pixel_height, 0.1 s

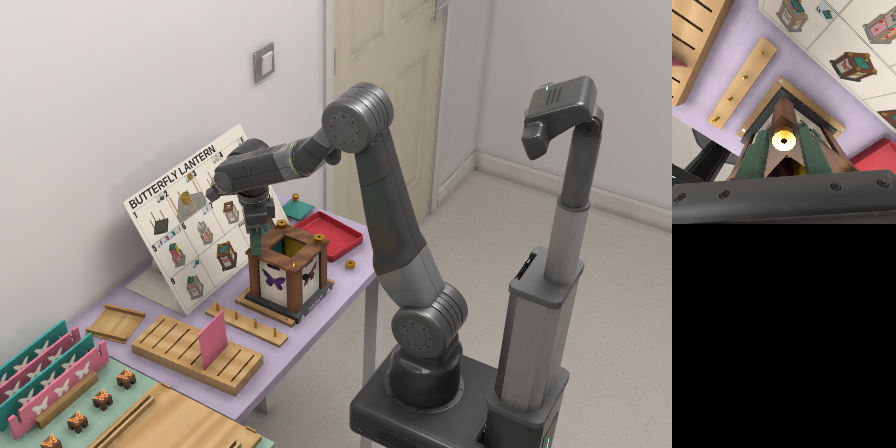R -173 1213 1582, 0 100 0, -19 0 98, 34. Base. Camera 1378, 0 59 81, 100 -1 0

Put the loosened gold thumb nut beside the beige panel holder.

R254243165500554501466 B500500500
